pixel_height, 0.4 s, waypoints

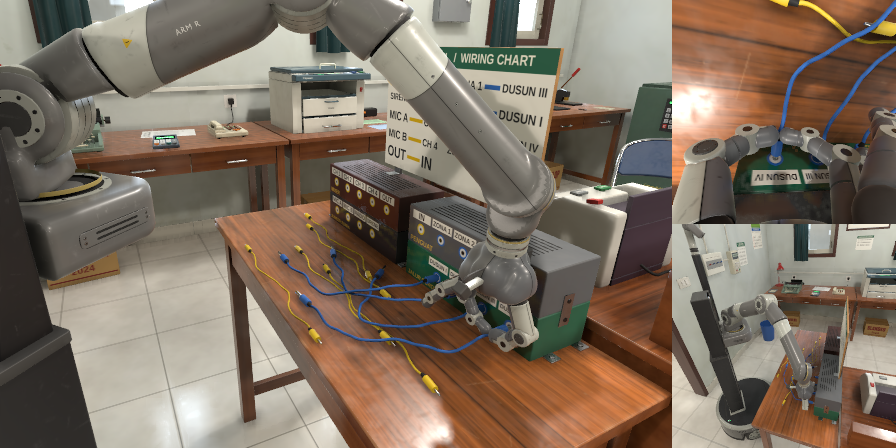R 258 455 643, 2 99 16, -54 -13 83, 0, tips 0 -19 159, 30 113 166, 0 4 161, -30 113 166. Base. Camera 494, 0 37 93, 100 0 0

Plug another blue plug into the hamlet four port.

R493327042500498499500t500505498i500500501m500494496r500500500 B500500500
